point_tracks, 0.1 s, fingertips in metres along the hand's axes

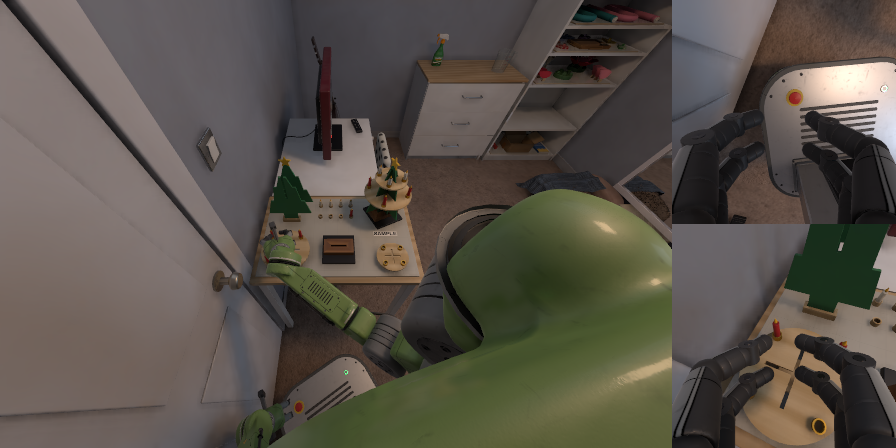R -208 55 810, -31 -20 93, 92 -31 24, 21, tips 18 -18 147, 18 18 147, -18 19 146, -18 -19 146. L -213 703 838, 5 53 85, 91 -38 19, 39, tips 18 28 147, 18 -28 147, -18 -28 147, -18 28 147. Base. Head -31 53. Camera 1573, 0 -60 -80
0: (279.1, 248.6, 0.698)
1: (270.8, 240.3, 0.805)
2: (282.0, 236.6, 0.814)
3 thumb: (0.018, -0.018, 0.147)
4 index: (0.018, 0.018, 0.147)
5 middle: (-0.018, 0.019, 0.146)
6 ring: (-0.018, -0.019, 0.146)
10: (267.6, 420.3, 0.737)
11: (284.9, 409.4, 0.844)
12: (269.5, 418.1, 0.833)
13 thumb: (0.018, 0.028, 0.147)
14 index: (0.018, -0.028, 0.147)
15 middle: (-0.018, -0.028, 0.147)
16 ring: (-0.018, 0.028, 0.147)
base: (0.000, 0.000, 0.000)
head: (-0.544, 0.926)

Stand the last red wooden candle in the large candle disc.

0: (291.6, 241.5, 0.717)
1: (284.6, 232.8, 0.827)
2: (295.7, 230.2, 0.834)
4 index: (0.018, 0.019, 0.147)
5 middle: (-0.018, 0.018, 0.146)
6 ring: (-0.018, -0.018, 0.146)
10: (267.8, 420.1, 0.737)
11: (285.0, 409.3, 0.844)
12: (269.6, 418.1, 0.833)
head: (-0.542, 0.926)
